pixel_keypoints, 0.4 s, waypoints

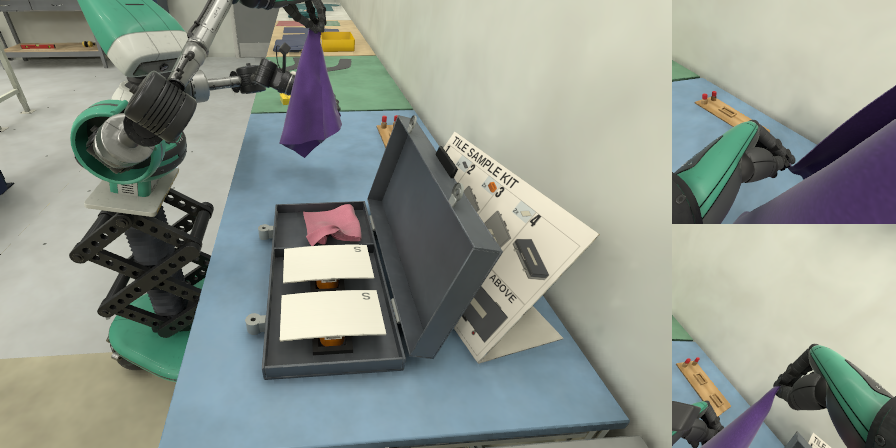R -51 -485 971, 50 50 71, 71 -70 -1, 0, tips 13 44 124, 21 50 125, 5 50 126, -13 47 122, -27 49 110. L -5 -328 1132, 59 78 -22, -73 39 -56, 0, tips 14 -52 123, 23 -51 126, 4 -51 125, -13 -47 122, -28 -49 109. Base. Camera 627, 0 -81 -58

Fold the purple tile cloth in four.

R450141500476209500481201500t507533481i498479490m499491495r500500500l500500500 L473285500t506469483i495521490m501510495r500500500l500500500
